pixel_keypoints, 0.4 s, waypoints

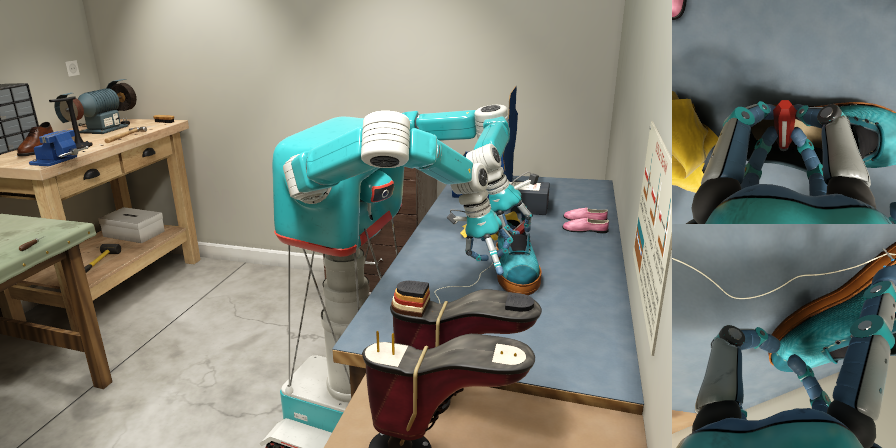R 381 83 1378, 35 88 33, 94 -31 -17, 17, tips 0 -15 111, 96 0 108, 0 15 111, -96 0 108. L 487 11 1497, 52 81 27, 54 -7 -84, 24, tips 0 19 123, 18 0 124, 0 -18 122, -19 0 122. Base. Camera 668, -6 -93 -36

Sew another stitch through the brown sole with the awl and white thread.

R639490503634557507646559502t500500500i500500501m500500500r500500500 L662450501686506505677506496t500495498i497500499m500530479r530500480 B500500500
